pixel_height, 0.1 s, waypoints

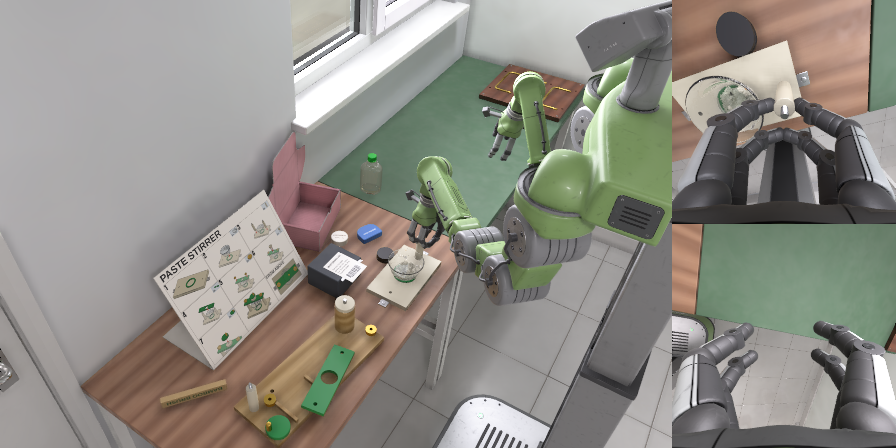R 501 1006 1492, -7 94 33, 28 -30 91, 66, tips 19 -41 147, 18 41 147, -18 41 147, -18 -41 146. L 264 1175 1244, 1 100 0, 80 -1 60, 17, tips 19 16 146, 18 -16 146, -18 -5 141, -18 4 141. Base. Camera 1275, 0 67 75, 100 0 0

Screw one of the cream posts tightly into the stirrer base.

R498144270500500500499t500500500i500500500m500501500r500500500 L425239101499501500486t499469483i500543472m500529480r500471480 B500500500
